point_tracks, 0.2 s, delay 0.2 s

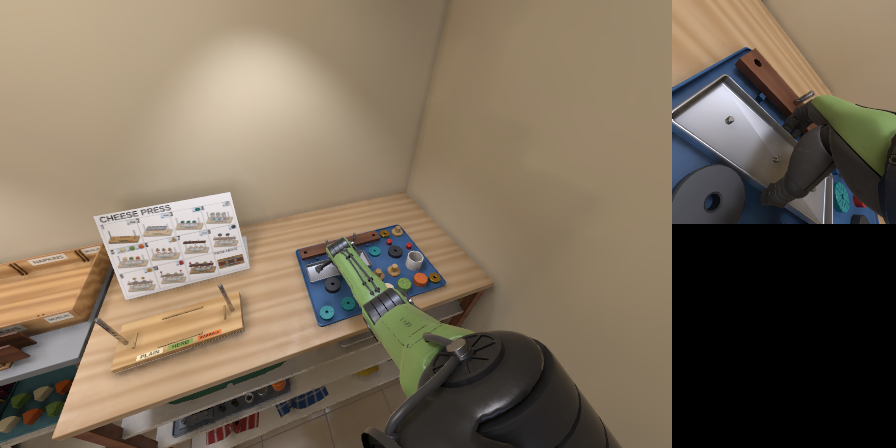R 9 155 967, 23 68 70, -33 -62 71, 78, tips 16 1 125, 24 93 126, 7 93 125, -9 40 61. Base. Head -38 41. Camera 1644, 0 -75 -66
0: (329.9, 244.1, 0.883)
1: (342.0, 273.2, 0.932)
2: (333.3, 254.4, 1.002)
3: (0.016, 0.001, 0.125)
4: (0.024, 0.093, 0.126)
5: (0.007, 0.093, 0.125)
6: (-0.009, 0.040, 0.061)
base: (0.000, 0.000, 0.000)
head: (-0.661, 0.721)

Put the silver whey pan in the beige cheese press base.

0: (332.4, 229.6, 0.828)
1: (345.5, 259.5, 0.881)
2: (338.2, 243.2, 0.941)
3: (0.017, 0.037, 0.121)
4: (0.023, 0.074, 0.126)
5: (0.006, 0.077, 0.124)
6: (-0.010, 0.041, 0.057)
head: (-0.658, 0.722)
